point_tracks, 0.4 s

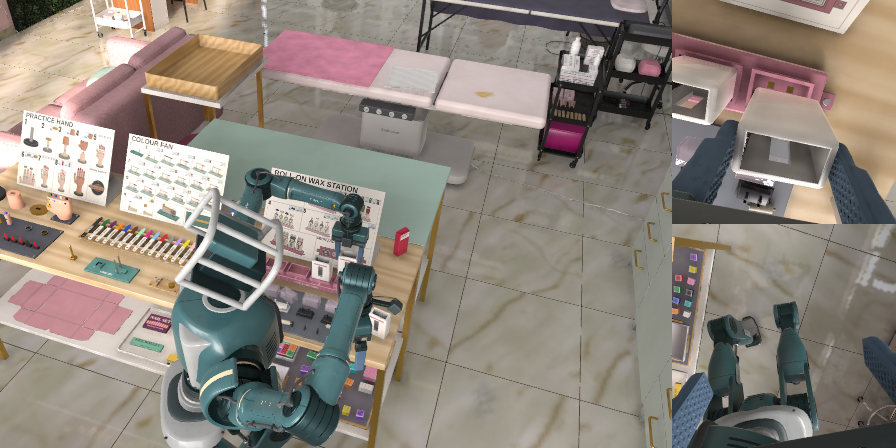R 40 274 1369, -4 77 63, 19 63 -76, 110. L 43 106 1957, -3 77 64, 95 21 -21, 63. Base. Camera 1466, 4 -77 -63
0: (355.4, 307.1, 1.293)
1: (346.6, 321.7, 1.418)
2: (358.6, 366.1, 1.319)
10: (349.8, 227.3, 1.881)
11: (360.3, 258.3, 1.949)
12: (335.9, 252.6, 1.966)
base: (0.000, 0.000, 0.000)

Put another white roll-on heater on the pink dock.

0: (355.5, 307.1, 1.293)
1: (346.7, 321.8, 1.418)
2: (358.7, 366.2, 1.319)
10: (347.7, 233.7, 1.904)
11: (356.6, 264.2, 1.971)
12: (335.2, 258.7, 1.988)
